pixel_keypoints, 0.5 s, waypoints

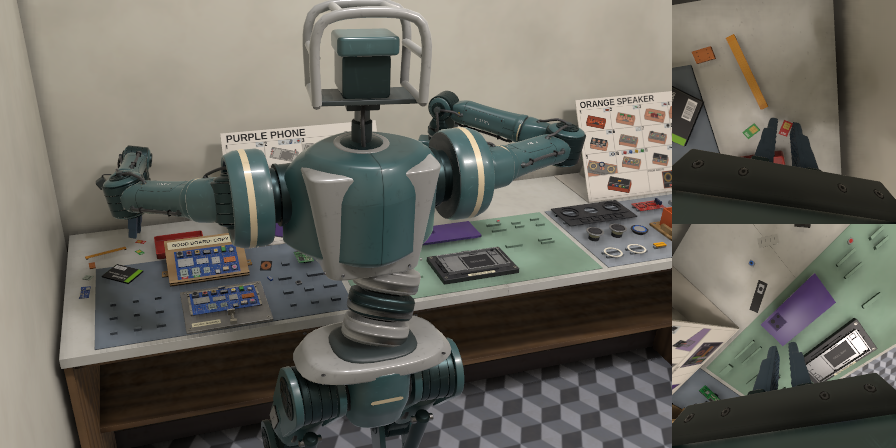R 259 -104 1847, -1 87 48, 97 13 -20, 15. L -524 18 1878, -16 86 49, 11 -47 87, 19. Base. Camera 953, 1 -88 -48

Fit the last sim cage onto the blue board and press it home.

R603373500592437500606439500 L293439482295494484289508480 B500500500
